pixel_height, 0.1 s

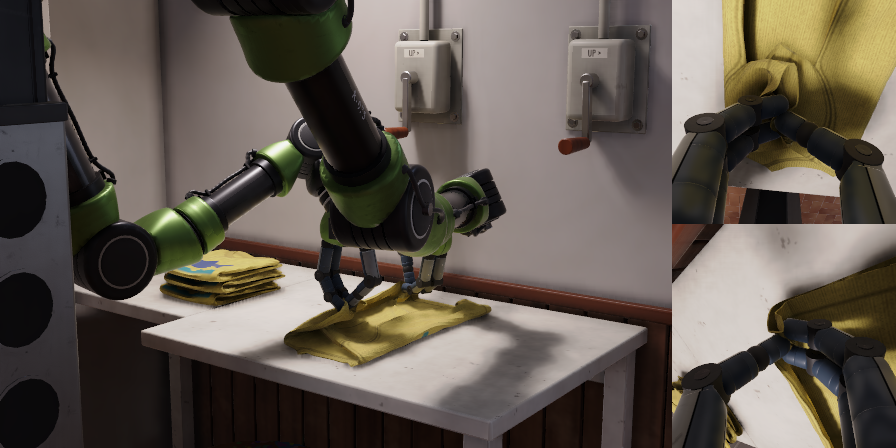R 120 393 1575, -23 88 41, 43 48 -77, 0, tips 0 -4 140, 12 7 143, -12 5 143. L 16 377 1402, 0 100 0, 81 0 -58, 0, tips 0 2 139, 12 -5 143, -12 -7 144. Base. Camera 431, 0 18 98, 100 1 0

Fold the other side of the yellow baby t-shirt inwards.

R416285035508499504500t500522486i500479489m500482490 L357306048500500500500t500480487i500519489m500520490 B500500500
